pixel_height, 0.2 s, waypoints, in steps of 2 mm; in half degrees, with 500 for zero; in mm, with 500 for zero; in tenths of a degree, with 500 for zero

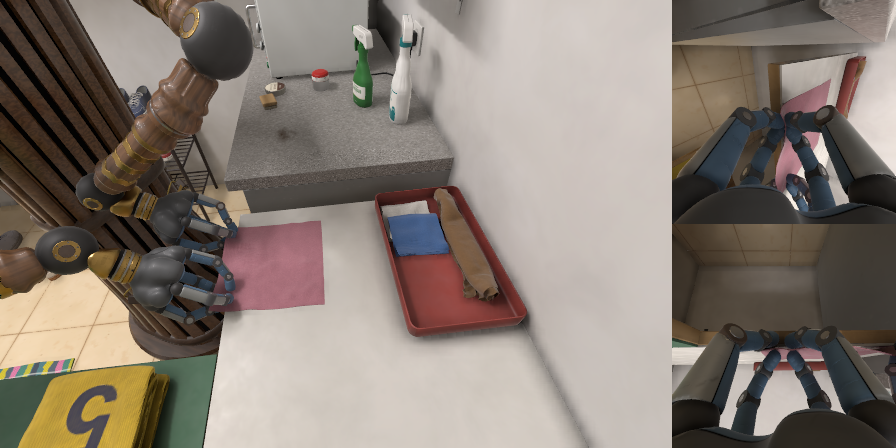R -274 592 345, 70 71 8, 42 -51 75, 23, tips 0 -23 177, 17 -2 174, 0 20 175, -19 0 175. L -300 587 517, 79 61 7, 37 -56 74, 3, tips 0 13 175, 11 -1 174, 0 -10 174, -10 2 174. Base. Camera 1419, -4 74 68, 100 5 0

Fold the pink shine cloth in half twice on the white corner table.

R224294413500500500499t500501500i500502501m500499500r501500500 L229233416500500500497t500488492i482501489m499518488r517498488 B500500500
